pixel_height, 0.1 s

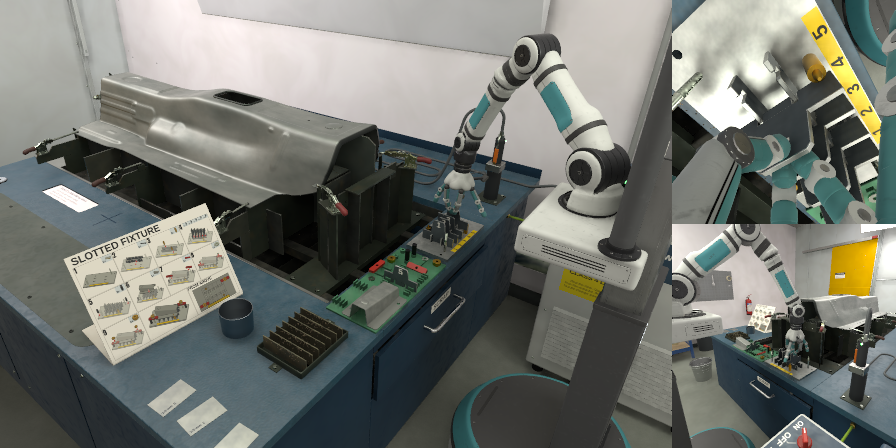R 426 890 1642, -8 100 -6, -61 -10 -79, 2, tips 0 -7 145, 100 -33 140, 6 9 148, -6 8 148, -89 -29 145. Base. Camera 996, 0 50 87, 100 0 0

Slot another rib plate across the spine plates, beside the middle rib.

R453209103494500504501t500516489i500500500m488485488r512485488l500500500 B500500500
